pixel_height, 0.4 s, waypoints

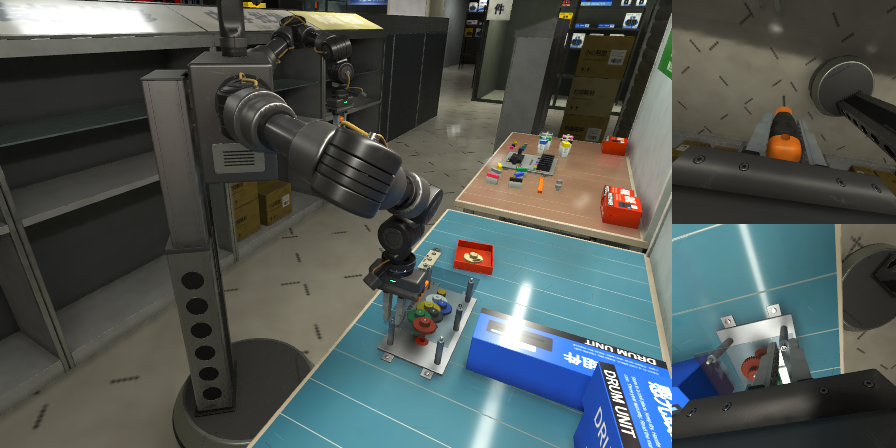R 134 573 697, 0 100 0, -86 0 51, 16. L 19 370 1525, 0 100 0, -54 0 -84, 33. Base. Camera 661, 1 45 89, 100 -2 0

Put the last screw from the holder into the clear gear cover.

R392314091500500500508 L339129291500500500469 B500500500
